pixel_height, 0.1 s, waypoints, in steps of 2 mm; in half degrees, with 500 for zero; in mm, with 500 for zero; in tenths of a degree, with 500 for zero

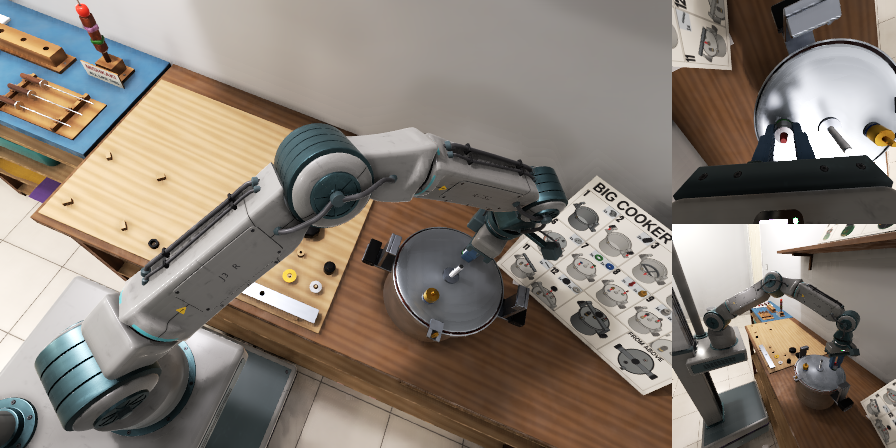R 358 670 301, 0 100 1, -60 0 -80, 24. Base. Camera 1626, 10 88 46, 99 -11 0

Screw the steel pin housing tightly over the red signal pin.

R471249478500602500476 B500500500
